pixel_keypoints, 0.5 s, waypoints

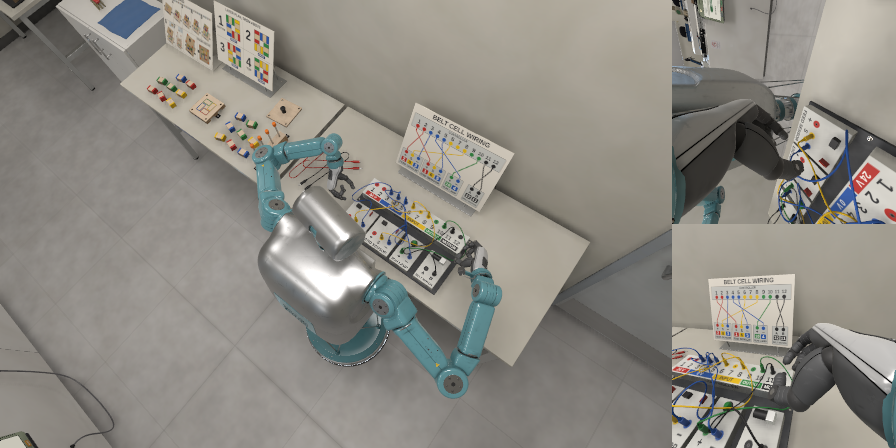R 434 95 1352, -41 -15 90, 69 -69 20, 9, tips 17 30 106, 18 64 108, 7 44 75. L 48 -128 1574, 68 48 55, 61 -78 -8, 25, tips 16 -19 125, 15 -75 126, 6 -44 74. Base. Camera 2387, -13 -39 -91

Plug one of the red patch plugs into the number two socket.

R648551500621541501624537499t500500500m500500500 L484419520505425532500432538t500490500i500511500m499499500 B500499500
